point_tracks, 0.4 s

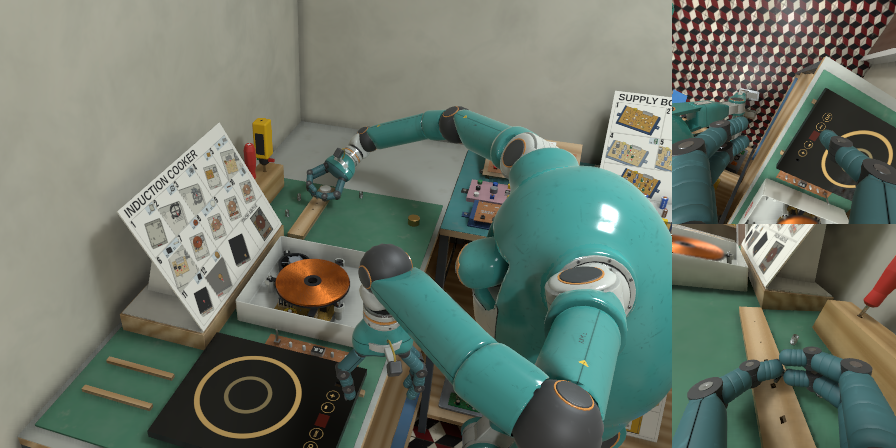R -63 -80 1796, -66 69 -29, -75 -59 32, 0, tips 0 -10 129, 12 4 129, -12 7 131. L 70 258 1020, 1 83 55, -99 7 -9, 78, tips 0 48 146, 12 -47 147, -12 -47 147. Base. Camera 976, 1 -83 -55
0: (340.8, 164.9, 1.830)
1: (314.7, 196.0, 1.793)
2: (309.3, 191.8, 1.799)
3: (0.000, -0.010, 0.129)
4: (0.012, 0.004, 0.129)
5: (-0.012, 0.007, 0.131)
10: (382.0, 330.7, 0.954)
11: (348.5, 390.5, 1.016)
12: (410.3, 384.6, 1.025)
13: (0.000, 0.048, 0.146)
14: (0.012, -0.047, 0.147)
15: (-0.012, -0.047, 0.147)
base: (0.000, 0.000, 0.000)

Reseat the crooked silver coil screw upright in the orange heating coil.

0: (340.0, 167.0, 1.833)
1: (314.0, 198.1, 1.796)
2: (308.6, 193.8, 1.802)
3: (0.000, -0.008, 0.128)
4: (0.012, 0.004, 0.130)
5: (-0.012, 0.004, 0.129)
10: (381.9, 330.7, 0.954)
11: (348.5, 390.6, 1.016)
12: (410.3, 384.5, 1.025)
13: (0.000, 0.049, 0.146)
15: (-0.012, -0.048, 0.147)
